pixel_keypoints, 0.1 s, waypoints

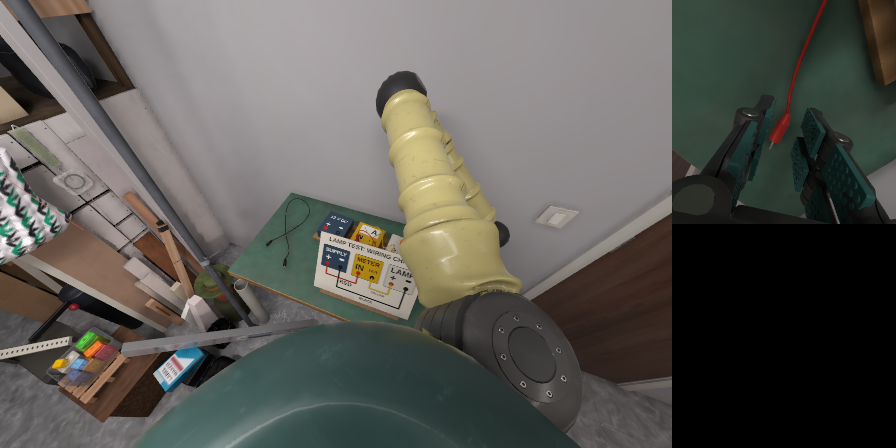R 462 150 880, -5 51 86, -32 -82 47, 27. Base. Head -34 49. Camera 815, 0 -66 -75

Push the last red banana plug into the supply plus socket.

R630540517616563520611550513 B500500501 E505500
